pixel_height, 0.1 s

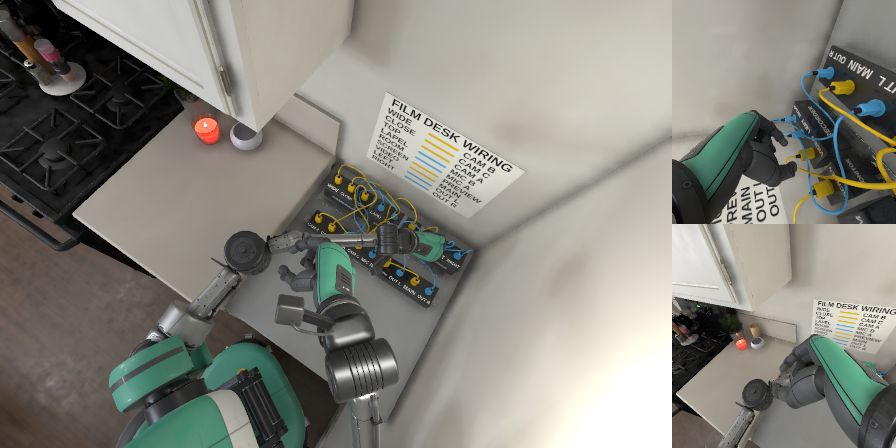R -27 522 137, -61 74 27, 41 0 91, 10, tips 15 29 124, 15 65 126, 6 43 74, -10 40 66, -22 39 59. L 343 898 302, 38 70 60, -84 -1 55, 15, tips 15 -25 124, 15 -68 126, 6 -43 74, -10 -40 66, -22 -39 59. Base. Camera 1028, 8 93 36, 100 -8 0

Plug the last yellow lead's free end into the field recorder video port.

R290259506t500500500i500500500m500500500r500500500l501500499 L428240132t500500500i500500500m500500499r500500500l500500500
